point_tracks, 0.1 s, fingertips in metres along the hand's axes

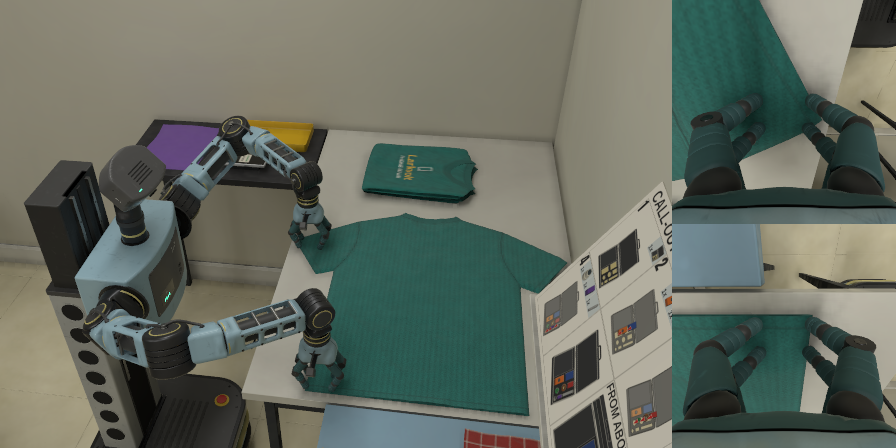R -37 353 1592, 3 79 61, -99 -7 14, 43, tips 19 -30 131, 19 30 131, -19 30 131, -19 -29 131. L -73 48 1996, 3 79 61, -99 -7 14, 43, tips 19 30 131, 19 -30 131, -19 -30 131, -19 30 131. Base. Camera 1270, -3 -79 -61
0: (316.5, 341.3, 1.519)
1: (332.6, 378.9, 1.587)
2: (305.3, 376.2, 1.596)
3 thumb: (0.019, -0.030, 0.131)
4 index: (0.019, 0.030, 0.131)
5 middle: (-0.019, 0.030, 0.131)
6 ring: (-0.019, -0.029, 0.131)
10: (307.3, 205.8, 1.923)
11: (298.8, 238.9, 2.000)
12: (320.5, 240.5, 1.992)
13 thumb: (0.019, 0.030, 0.131)
14 index: (0.019, -0.030, 0.131)
15 middle: (-0.019, -0.030, 0.131)
16 ring: (-0.019, 0.030, 0.131)
base: (0.000, 0.000, 0.000)

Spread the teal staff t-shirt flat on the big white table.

0: (316.9, 341.8, 1.520)
1: (333.1, 379.4, 1.588)
2: (305.6, 376.6, 1.597)
6 ring: (-0.019, -0.030, 0.131)
10: (307.8, 206.7, 1.925)
11: (299.1, 239.7, 2.002)
12: (320.8, 241.4, 1.994)
